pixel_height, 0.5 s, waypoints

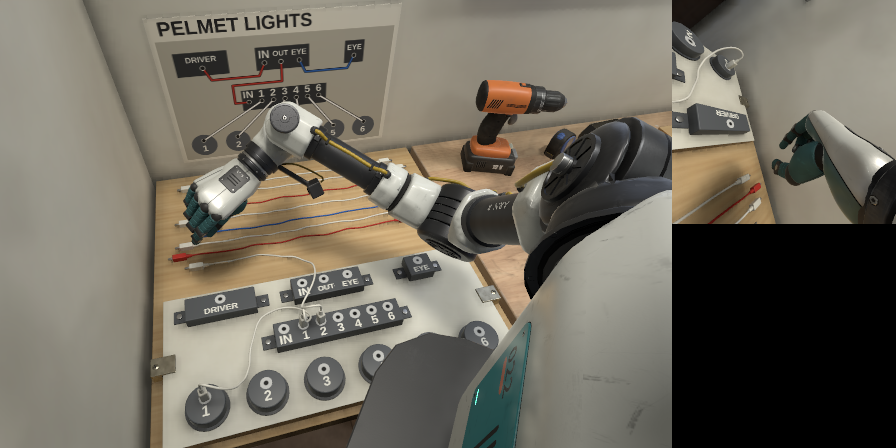R -203 559 467, -54 84 -12, -41 -38 -83, 9, tips 15 30 124, 15 64 126, 7 44 74, -10 40 66, -21 39 60. Base. Camera 677, 3 74 67, 100 -4 0

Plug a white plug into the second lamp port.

R198244072533443519499t500501500i500500500m500500500r500500500l500500500 B500500500
